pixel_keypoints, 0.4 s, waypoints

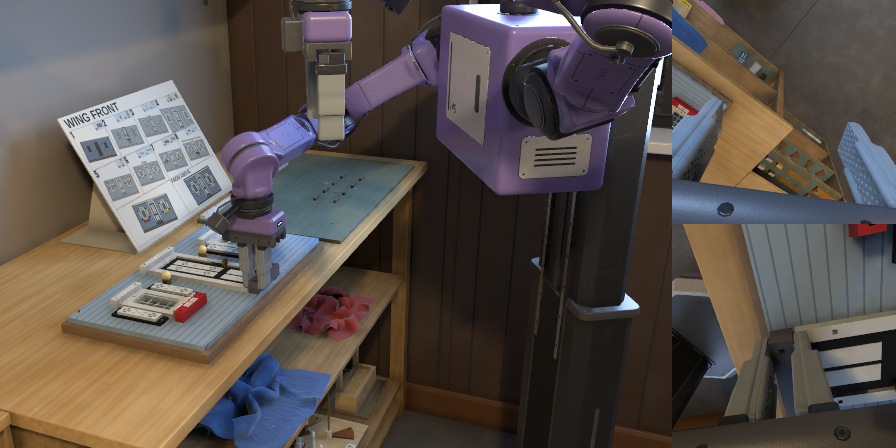R -135 93 1252, 1 93 37, -93 -13 34, 18. L -13 -124 862, 1 93 37, 15 37 -92, 94. Base. Camera 600, -1 -93 -37

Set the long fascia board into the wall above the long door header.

R418477501437579497404571503 L486183500
